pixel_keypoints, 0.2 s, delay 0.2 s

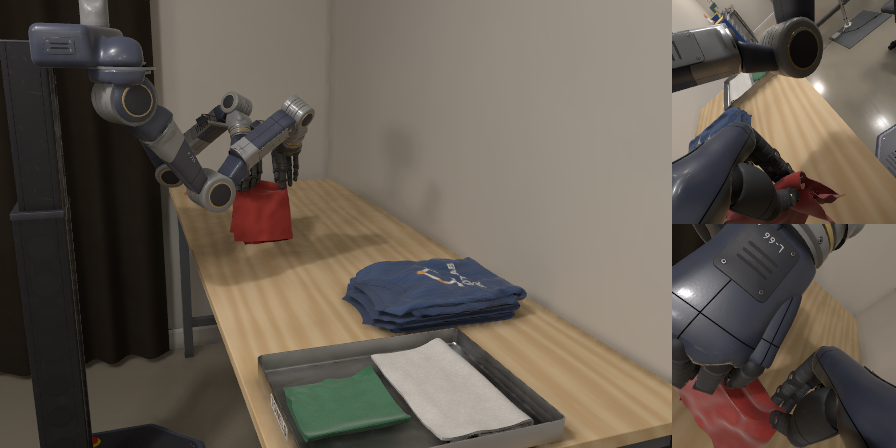R -155 -114 1686, -2 96 27, -34 -27 90, 1, tips 14 33 124, 21 49 125, 4 50 126, -13 47 122, -27 49 109. L -260 -101 1642, -3 96 28, -34 -27 90, 2, tips 14 -32 125, 21 -50 125, 4 -48 126, -13 -48 122, -27 -49 109. Base. Camera 577, 2 -96 -27

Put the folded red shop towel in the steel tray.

R444374501445439503443438498t502511497i499493497m501497498r500500500l500501500 L403378501403442498405443503t502483495i500504498m500505498r500500500l500500500 B485459500
